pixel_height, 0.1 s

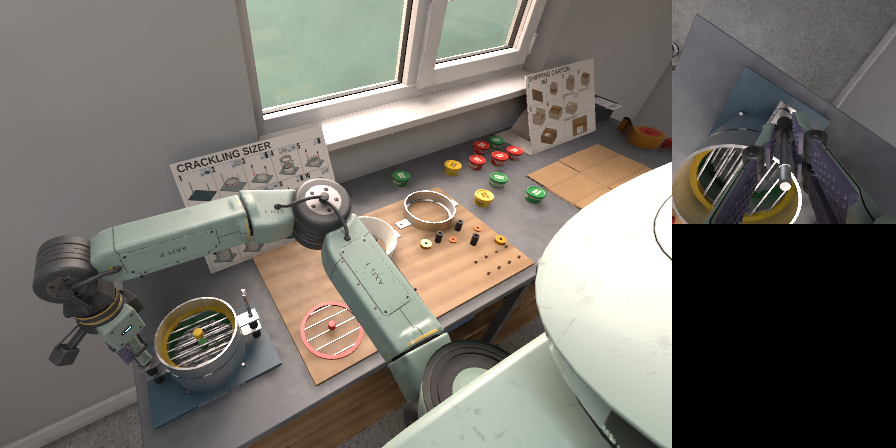R -362 607 294, -1 100 0, -88 -1 47, 17. Base. Camera 736, 0 69 73, 100 0 0

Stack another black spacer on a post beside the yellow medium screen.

R137353128499500499515 B500500500
